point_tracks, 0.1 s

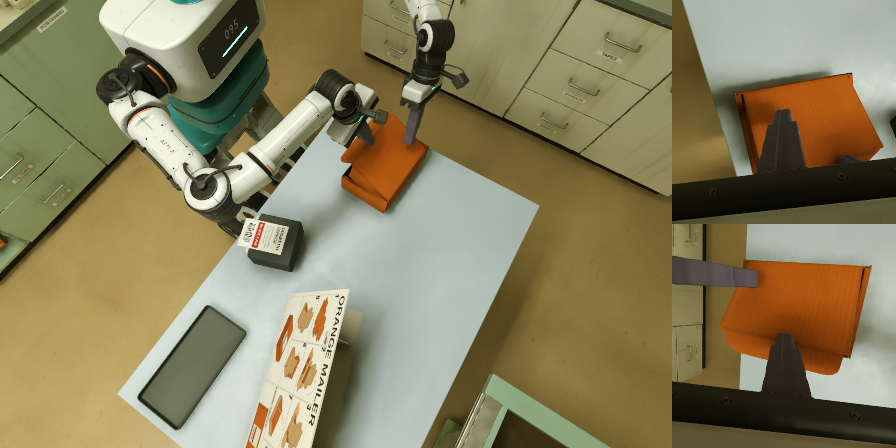R 83 -217 943, 33 15 93, -54 84 6, 0. L 194 -224 968, -7 66 75, -57 59 -57, 0. Base. Camera 955, -1 -35 -93
0: (354.3, 119.2, 0.831)
1: (369.5, 135.2, 0.943)
2: (365.2, 141.8, 0.944)
10: (419.5, 96.0, 0.879)
11: (406.9, 139.7, 0.963)
12: (410.3, 136.2, 0.974)
base: (0.000, 0.000, 0.000)

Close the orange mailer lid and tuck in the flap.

0: (354.4, 119.9, 0.834)
1: (369.4, 135.8, 0.945)
2: (365.1, 142.4, 0.946)
10: (411.6, 108.0, 0.879)
11: (399.5, 150.6, 0.963)
12: (403.0, 147.0, 0.974)
